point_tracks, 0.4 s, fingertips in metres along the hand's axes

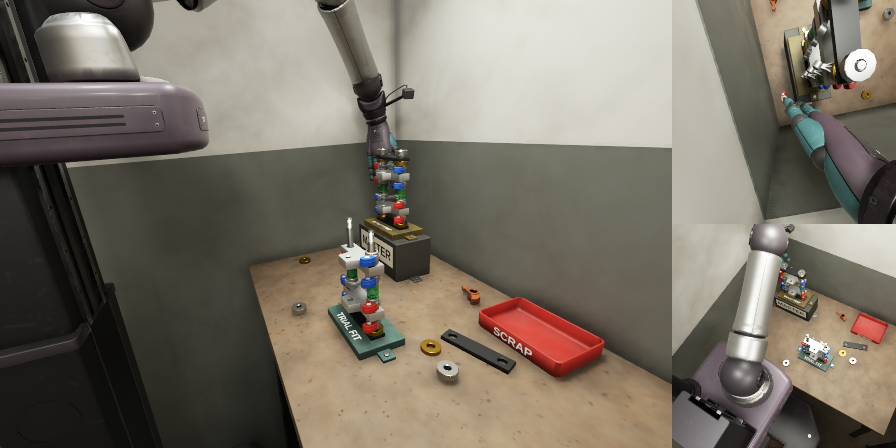R 181 -196 936, 49 33 81, -15 94 -29, 30, tips 55 104 75, 26 144 97, 4 154 101, -17 142 101, -39 120 88. Base. Camera 372, -6 -95 -30
0: (379.6, 137.4, 0.839)
1: (394.9, 152.0, 0.943)
2: (393.4, 166.4, 0.928)
3 thumb: (0.055, 0.104, 0.075)
4 index: (0.026, 0.144, 0.097)
5 middle: (0.004, 0.154, 0.101)
6 ring: (-0.017, 0.142, 0.101)
7 little: (-0.039, 0.120, 0.088)
base: (0.000, 0.000, 0.000)

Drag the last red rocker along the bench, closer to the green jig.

0: (387.9, 164.0, 0.870)
1: (413.7, 175.0, 0.947)
2: (410.0, 189.7, 0.936)
4 index: (0.027, 0.144, 0.097)
6 ring: (-0.018, 0.145, 0.097)
7 little: (-0.040, 0.123, 0.085)
